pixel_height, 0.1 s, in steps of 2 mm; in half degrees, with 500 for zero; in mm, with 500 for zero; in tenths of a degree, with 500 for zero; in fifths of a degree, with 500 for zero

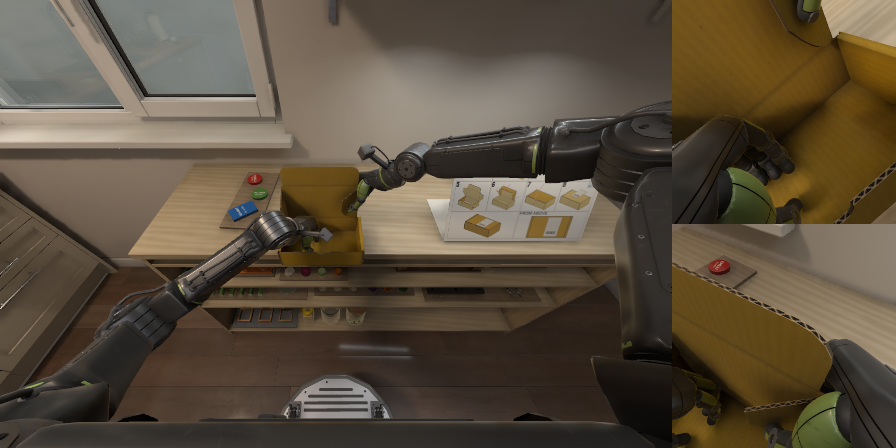R 34 436 452, -47 85 -24, -23 15 96, 21, tips 14 29 123, 21 65 124, 4 65 124, -13 63 122, -28 65 109. L -70 541 396, 11 99 1, -19 3 -98, 25, tips 14 -29 123, 21 -68 125, 4 -71 124, -12 -70 121, -27 -73 109. Base. Head 0 49. Camera 1408, 0 75 66, 100 0 0

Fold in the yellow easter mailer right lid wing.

R347204487506504504501t500498501i500497500m500500500r500500500l500500500 L311248424498499501501t501501501i500500500m499501501r500499500l500500500 B500500500
